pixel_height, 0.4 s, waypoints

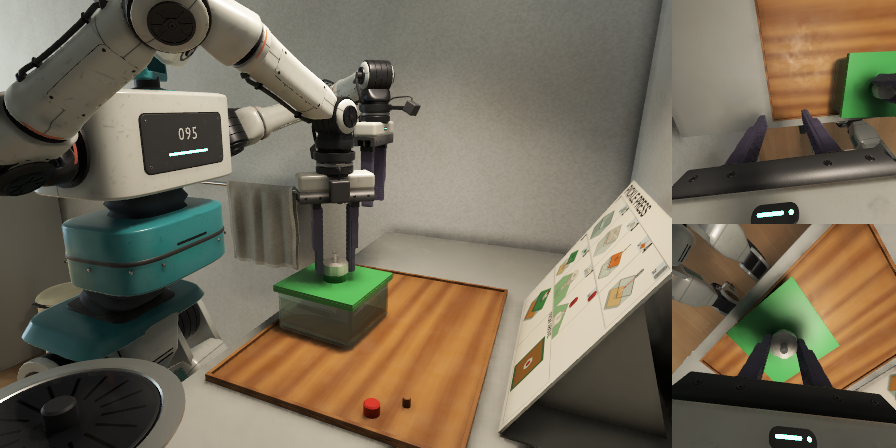R -2 272 729, 0 100 0, 98 0 22, 46. L 83 195 947, 0 100 0, -41 0 -91, 64. Base. Camera 390, 0 26 97, 100 0 0

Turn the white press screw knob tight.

R333266112500512500491 L372197194 B500500500
